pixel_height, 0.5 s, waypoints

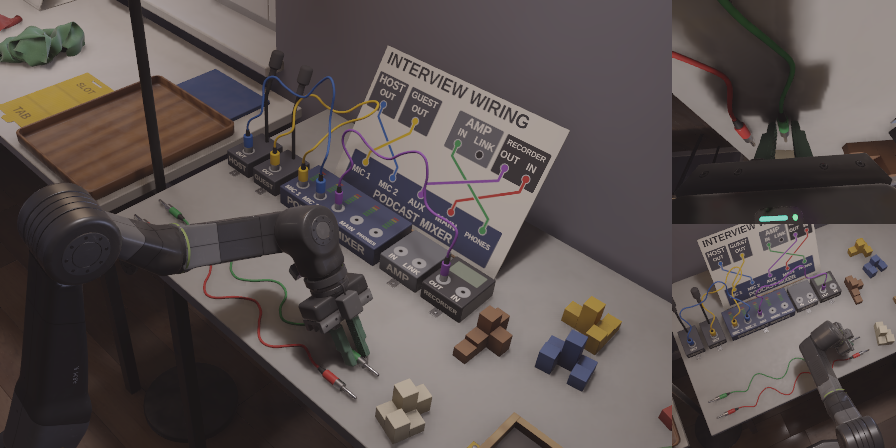R 67 957 805, 37 85 -37, 71 -1 70, 20. Base. Camera 974, 2 65 76, 100 -4 0

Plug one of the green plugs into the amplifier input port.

R357344035500500501480 B500500500
